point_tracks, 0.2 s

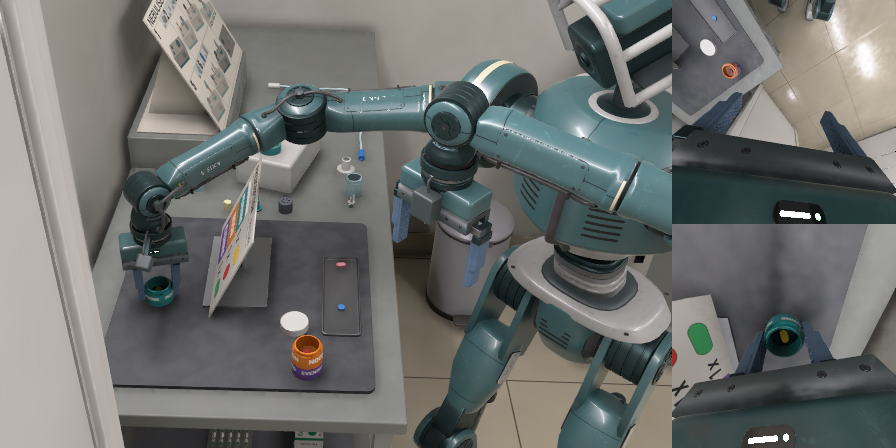R -316 117 1411, -4 80 60, -96 13 -24, 49. L 129 39 1036, -4 79 61, 70 46 -55, 110. Base. Camera 1880, 4 -79 -61
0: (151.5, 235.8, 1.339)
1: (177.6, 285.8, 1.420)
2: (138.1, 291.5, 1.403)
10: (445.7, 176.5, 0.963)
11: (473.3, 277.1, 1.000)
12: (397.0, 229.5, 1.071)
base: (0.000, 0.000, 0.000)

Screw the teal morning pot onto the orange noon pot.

0: (154.6, 236.2, 1.311)
1: (177.8, 285.3, 1.396)
2: (144.1, 294.9, 1.372)
10: (445.9, 176.5, 0.963)
11: (473.5, 277.1, 1.000)
12: (397.1, 229.5, 1.071)
